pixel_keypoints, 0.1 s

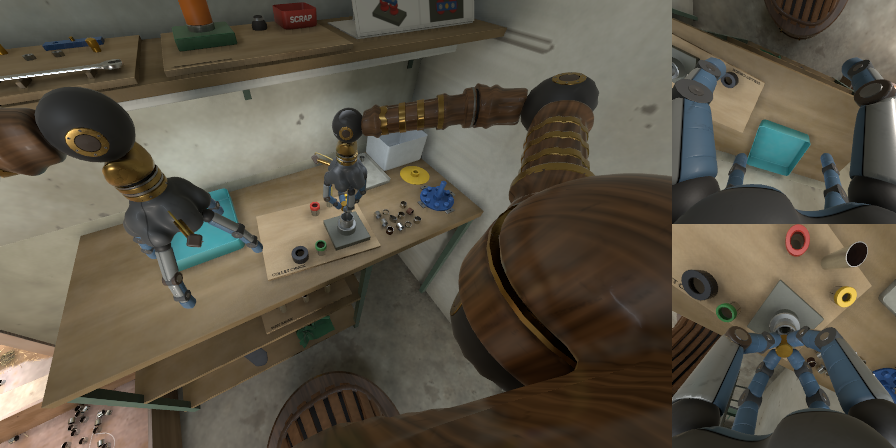R 29 -69 824, -1 63 78, 97 -20 17, 20, tips 0 -20 178, 20 -1 178, 0 20 178, -19 0 178. L -278 54 510, 4 60 80, 4 80 -60, 195, tips 0 110 179, 110 0 179, 0 -110 179, -110 0 179. Camera 756, 0 -63 -77

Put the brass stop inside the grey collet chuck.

R512429497507471498514469495t500509496i486500493m501486493r512500493 L336483500352611501381479500
